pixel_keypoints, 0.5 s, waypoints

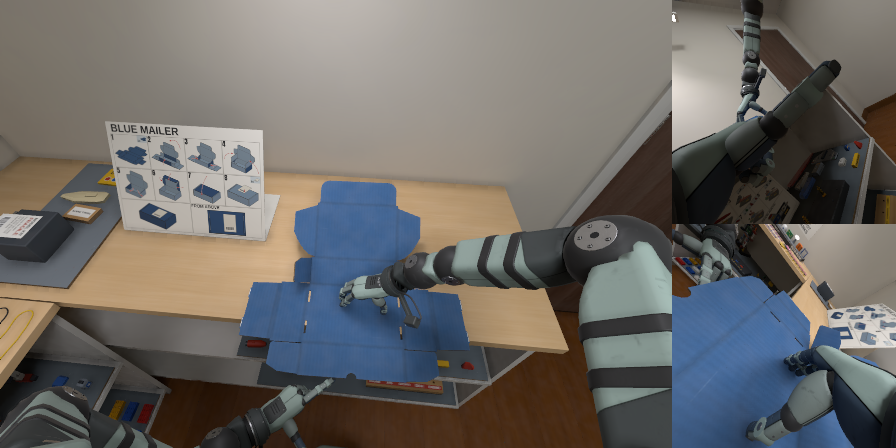R 65 196 732, -3 66 75, -97 -19 13, 81, tips 13 -8 103, 18 89 104, 3 89 105, -11 90 102. L -46 391 675, 60 30 74, -55 82 12, 47, tips 103 -16 35, 22 -116 86, 5 -34 54, -8 -32 50. Base. Head 6 49. Camera 1512, 0 -66 -75

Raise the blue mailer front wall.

R530584509547631505506618508t501501500i500500500m498503501 L442750488477783455494737476t501500500i500500500m500500501r500500500 B500500500
